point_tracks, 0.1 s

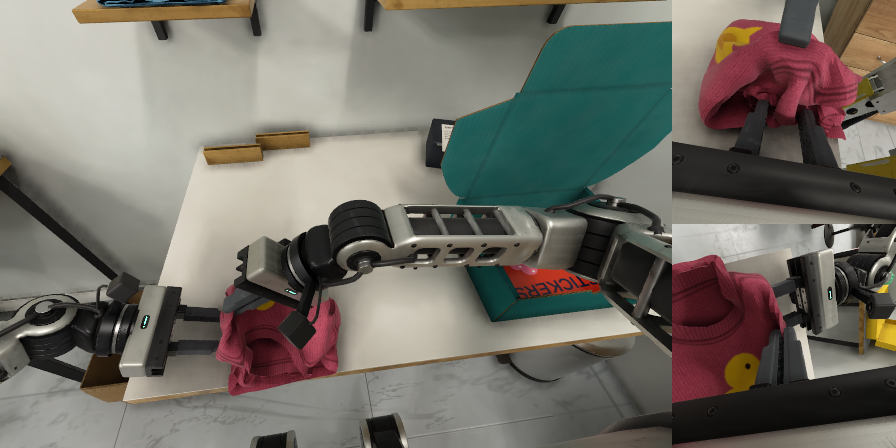R -138 110 394, -78 47 41, -61 -45 -65, 2. L -166 164 438, 91 18 39, 12 76 -63, 33. Base. Head -8 50. Camera 1248, 0 -64 -77
0: (298.0, 268.2, 0.344)
1: (241.0, 305.6, 0.401)
2: (227.3, 301.2, 0.387)
10: (133.5, 327.5, 0.392)
11: (223.9, 348.4, 0.421)
12: (228.0, 313.5, 0.455)
base: (0.000, 0.000, 0.000)
head: (-0.139, 0.874)

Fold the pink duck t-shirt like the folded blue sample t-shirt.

0: (298.1, 268.2, 0.344)
1: (240.3, 305.4, 0.400)
2: (228.1, 301.5, 0.387)
10: (133.5, 327.6, 0.392)
11: (224.4, 344.5, 0.425)
12: (227.6, 316.9, 0.452)
